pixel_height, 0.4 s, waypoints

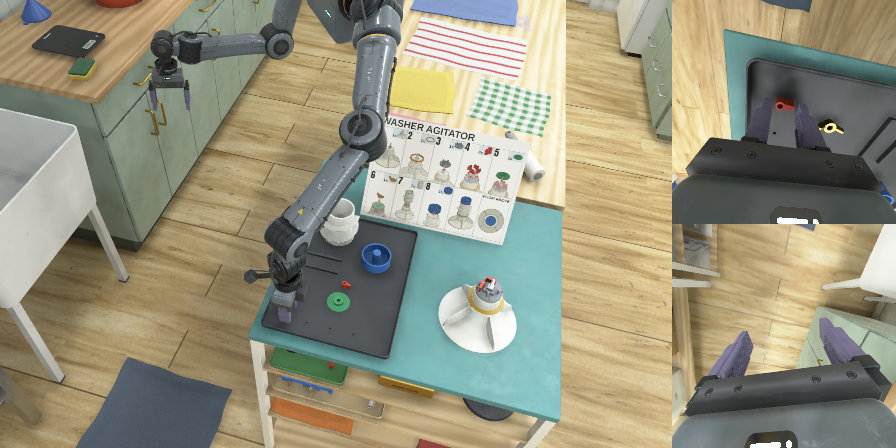R -492 1165 1520, -2 99 -15, -99 -4 -15, 94. L -67 1212 767, -1 100 -1, 26 1 96, 35. Base. Camera 1238, 3 75 66, 100 -4 0

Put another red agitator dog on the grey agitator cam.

R171104073 L287310025500500500481 B500500500
